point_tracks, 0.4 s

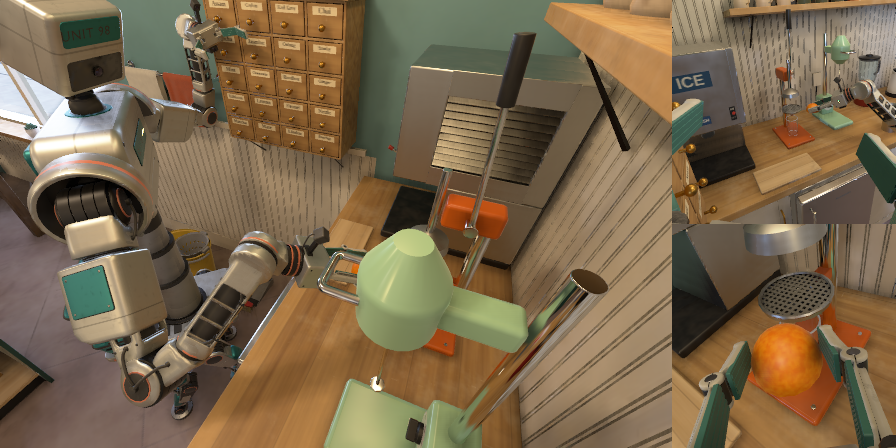R 70 99 706, 84 14 53, 35 61 -71, 68. L -355 -581 979, 69 53 -50, -71 63 -32, 144. Camera 752, 2 -77 -64
0: (320.7, 261.7, 0.642)
1: (357.3, 252.4, 0.737)
2: (373.2, 279.0, 0.674)
10: (208.3, 36.2, 1.038)
11: (204.5, 55.5, 0.952)
12: (246.2, 33.6, 1.005)

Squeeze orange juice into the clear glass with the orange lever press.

0: (321.2, 263.2, 0.630)
1: (360.5, 256.0, 0.719)
2: (374.0, 280.9, 0.661)
10: (208.2, 36.3, 1.039)
11: (204.4, 55.6, 0.952)
12: (246.2, 33.6, 1.005)
